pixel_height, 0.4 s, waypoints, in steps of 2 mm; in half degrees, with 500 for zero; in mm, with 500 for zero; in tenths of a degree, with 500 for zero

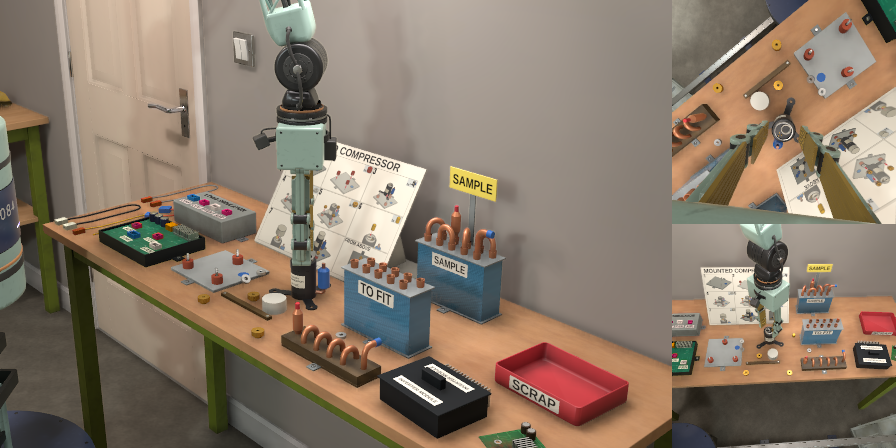R -62 652 1613, -1 100 0, 5 0 100, 61. Base. Camera 1458, 0 35 94, 100 0 0

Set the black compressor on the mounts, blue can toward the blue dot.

R302258390500500500500
